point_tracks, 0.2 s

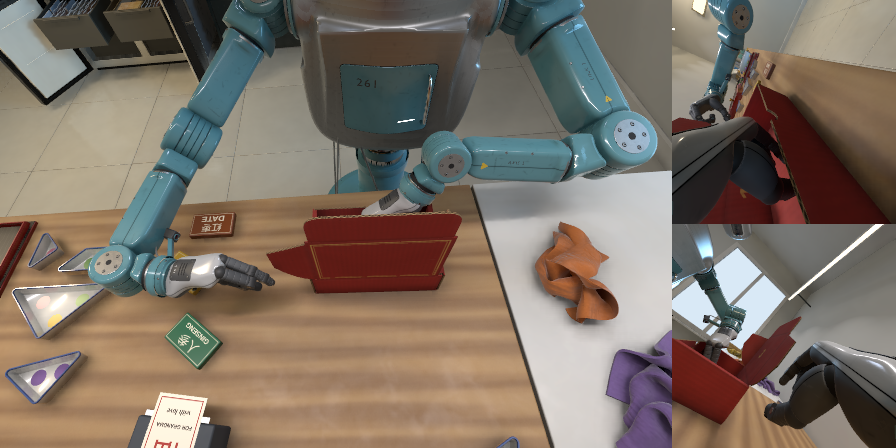R -126 98 571, 81 34 47, 57 -30 -76, 19, tips 15 23 125, 15 71 125, 6 43 74. L 93 47 693, 10 79 60, 99 -10 -3, 14, tips 14 -26 124, 15 -66 124, 6 -44 74. Base. Camera 633, -7 -53 -84
0: (185.8, 261.4, 0.515)
1: (254.7, 284.1, 0.586)
2: (264.1, 280.2, 0.557)
3: (0.015, 0.023, 0.125)
4: (0.015, 0.071, 0.125)
5: (0.006, 0.043, 0.074)
10: (380.1, 196.1, 0.621)
11: (389.7, 245.4, 0.692)
12: (373.0, 247.1, 0.693)
13: (0.014, -0.026, 0.124)
14: (0.015, -0.066, 0.124)
15: (0.006, -0.044, 0.074)
base: (0.000, 0.000, 0.000)

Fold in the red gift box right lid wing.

0: (185.5, 262.5, 0.514)
1: (254.4, 285.1, 0.586)
2: (263.9, 281.3, 0.556)
3: (0.015, 0.024, 0.125)
10: (380.7, 201.0, 0.630)
11: (388.8, 248.6, 0.703)
12: (375.8, 250.0, 0.704)
13: (0.015, -0.033, 0.123)
14: (0.016, -0.060, 0.124)
15: (0.006, -0.044, 0.072)
